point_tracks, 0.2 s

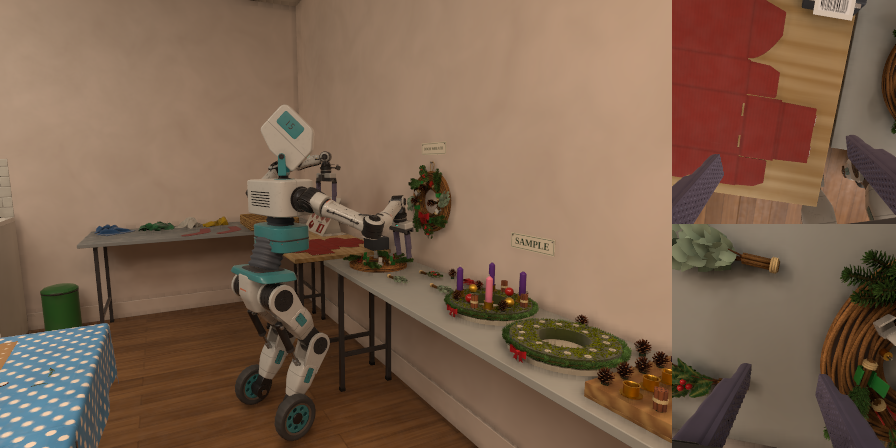R 328 144 2034, 15 96 25, -48 -15 86, 68. L -55 -132 2468, 2 99 14, 64 10 -76, 128. Base. Camera 535, -2 -99 -14
0: (400.2, 229.2, 2.004)
1: (408.7, 254.9, 1.996)
2: (397.4, 251.1, 2.072)
10: (325.2, 179.9, 2.451)
11: (333.7, 201.3, 2.412)
12: (317.8, 199.8, 2.524)
base: (0.000, 0.000, 0.000)

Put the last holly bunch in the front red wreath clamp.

0: (404.4, 229.3, 2.001)
1: (416.6, 253.6, 1.995)
2: (400.1, 253.0, 2.054)
10: (325.2, 179.9, 2.451)
11: (333.7, 201.2, 2.412)
12: (317.8, 199.8, 2.524)
